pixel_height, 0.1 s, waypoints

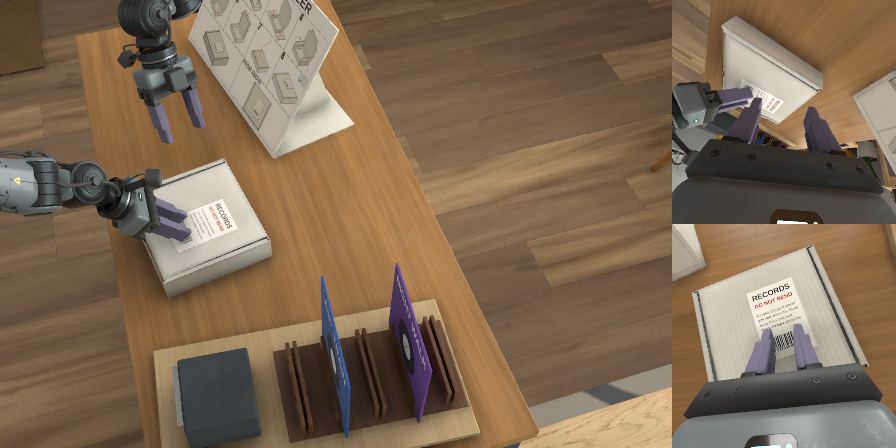R -272 1113 825, 62 76 19, 29 0 -96, 28. L -273 1027 979, 22 88 -42, 70 16 69, 60. Base. Camera 1181, 0 80 60, 100 -1 0

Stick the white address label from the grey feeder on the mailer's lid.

R196216074500500500500 L181128155 B500500500
